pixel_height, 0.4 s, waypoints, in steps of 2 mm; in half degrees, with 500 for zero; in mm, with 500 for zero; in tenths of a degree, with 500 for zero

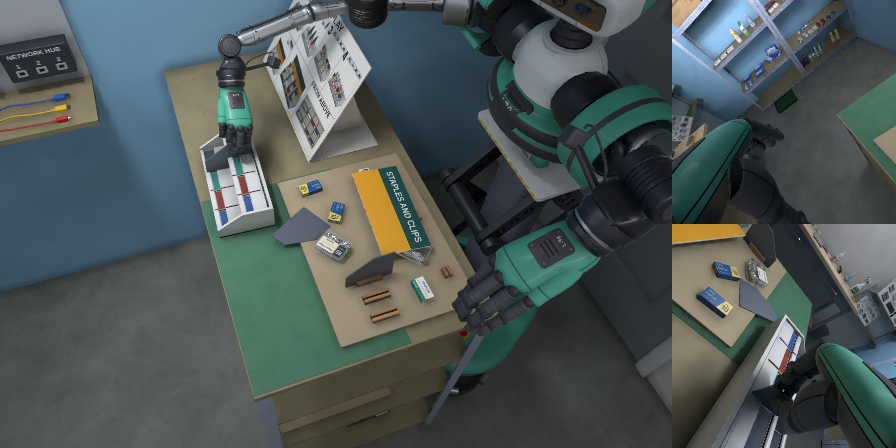R -203 968 893, -18 97 -13, 32 -7 -94, 0, tips 15 39 124, 23 53 125, 6 52 125, -10 43 56, -22 42 51. L 228 615 325, 0 100 0, 94 0 34, 96, tips 15 12 123, 21 -106 124, 4 -106 125, -13 -107 122, -28 -104 102. Base. Camera 1926, 2 82 57, 100 -3 0

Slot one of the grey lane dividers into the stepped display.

R239147474500501500500t502514495i499492497m499492496r500500500l500500500 L502292655500500500500 B500500500
